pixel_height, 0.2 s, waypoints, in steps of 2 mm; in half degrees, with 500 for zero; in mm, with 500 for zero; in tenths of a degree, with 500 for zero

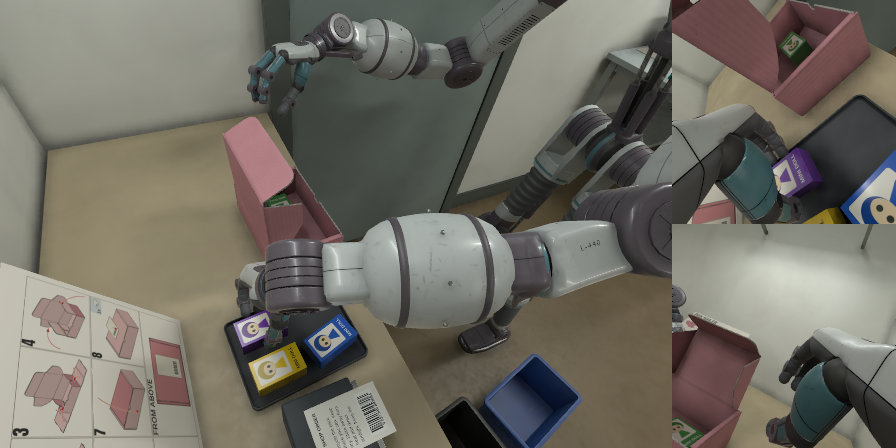R -112 473 784, -36 71 -60, -57 -68 -46, 52, tips 22 22 153, 30 94 154, 5 94 154. L -91 635 320, -14 96 -24, 49 -14 -86, 57, tips 21 -19 153, 30 -97 154, 6 -97 154. Base. Camera 1474, 5 75 66, 100 -7 0

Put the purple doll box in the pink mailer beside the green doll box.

R272101500t500500500i500500500m500501500 L261323416500500500501t500500500i500499500m500500500 B500500500
